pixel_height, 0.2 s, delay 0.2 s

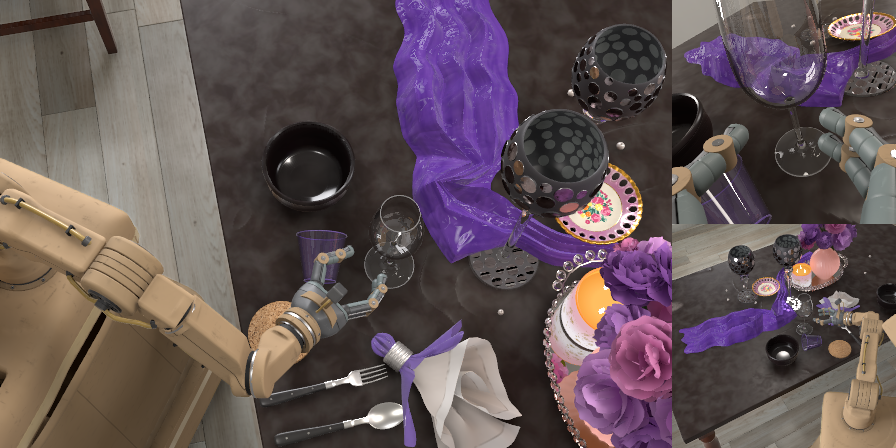R 60 1196 431, 63 28 72, 71 17 -68, 45, tips 0 -30 122, 10 29 123, -10 29 123. Camera 1316, 2 92 39, 100 -2 0

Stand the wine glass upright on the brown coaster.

R376259095510501491479t500514497i500488498m500488498
